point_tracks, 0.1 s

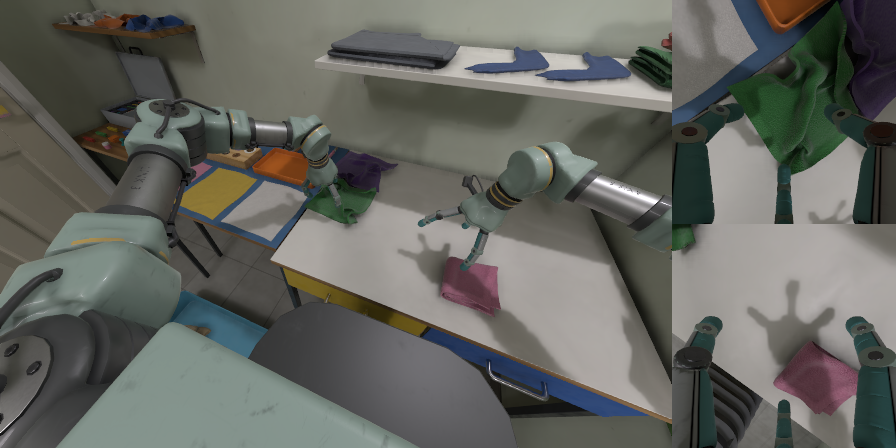R 302 34 587, -25 57 79, 89 45 -4, 142, tips 0 -82 147, 71 41 147, -71 41 146. L -30 -106 756, 12 46 88, 43 -82 37, 101, tips 0 58 146, 50 -29 146, -51 -29 147. Base. Head 22 48. Camera 1320, 0 -67 -75
0: (486.0, 207.7, 0.493)
1: (422.2, 222.1, 0.590)
2: (478.6, 250.1, 0.584)
3: (0.000, -0.082, 0.147)
4: (0.071, 0.041, 0.147)
5: (-0.071, 0.041, 0.146)
10: (319.7, 167.5, 0.651)
11: (333.9, 178.2, 0.779)
12: (318.1, 205.9, 0.734)
13: (0.000, 0.058, 0.146)
14: (0.050, -0.029, 0.146)
15: (-0.051, -0.029, 0.147)
base: (0.000, 0.000, 0.000)
head: (0.383, 0.837)

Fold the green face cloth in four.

0: (485.4, 207.3, 0.492)
1: (421.6, 221.7, 0.590)
2: (478.0, 249.8, 0.584)
10: (319.3, 167.1, 0.652)
11: (333.5, 177.8, 0.780)
12: (317.8, 205.4, 0.735)
14: (0.051, -0.029, 0.146)
15: (-0.050, -0.029, 0.146)
head: (0.381, 0.838)
